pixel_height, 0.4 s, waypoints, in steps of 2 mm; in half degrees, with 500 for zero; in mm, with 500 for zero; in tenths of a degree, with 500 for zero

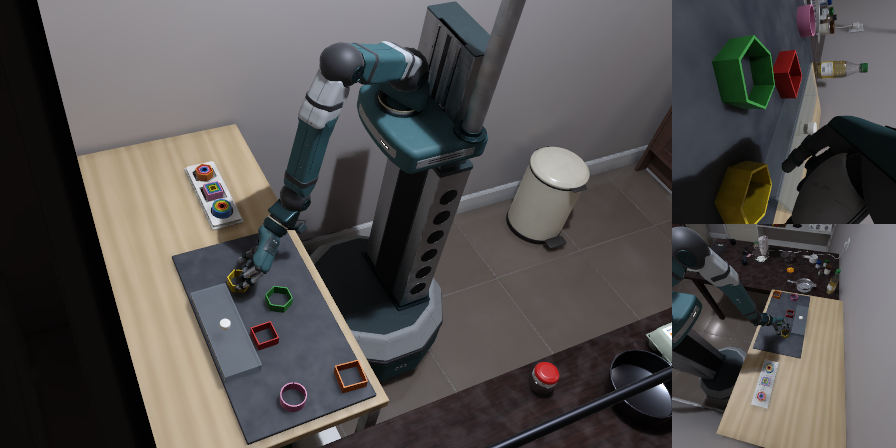R -71 1430 1122, -65 76 -2, 3 0 -100, 46, tips 15 5 124, 15 88 126, 7 44 74. Base. Camera 2287, 9 73 67, 99 -12 0

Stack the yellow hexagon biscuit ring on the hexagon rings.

R240277418499500501493t500506500i500497500m500500500 B500500500
